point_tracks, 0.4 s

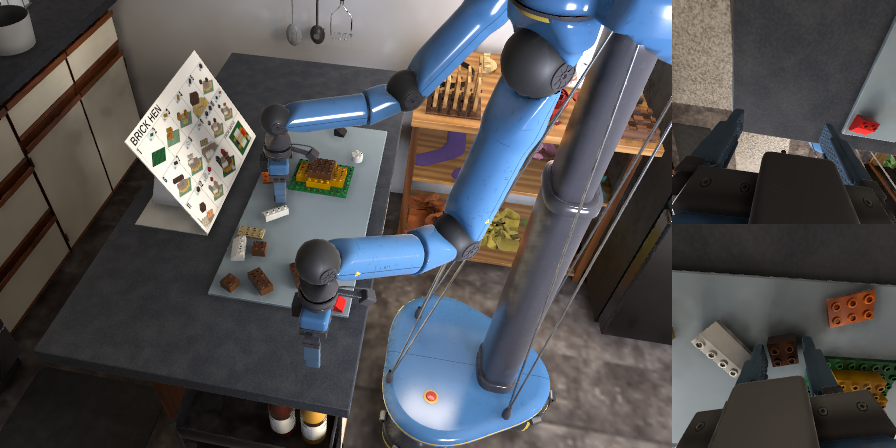R -146 -86 1459, -2 71 71, -6 -71 70, 44. L -34 220 1070, -2 71 71, 19 -69 70, 94. Base. Camera 1910, 2 -71 -71
0: (277.2, 153.9, 1.374)
1: (279.4, 198.5, 1.436)
2: (279.7, 182.2, 1.482)
10: (317.2, 299.1, 0.985)
11: (323.3, 313.3, 1.109)
12: (311.0, 362.8, 1.030)
base: (0.000, 0.000, 0.000)

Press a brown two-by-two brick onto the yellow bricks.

0: (276.9, 154.2, 1.374)
1: (279.3, 193.0, 1.452)
2: (279.4, 187.9, 1.466)
10: (317.2, 299.1, 0.985)
11: (323.3, 313.3, 1.110)
12: (310.9, 362.8, 1.030)
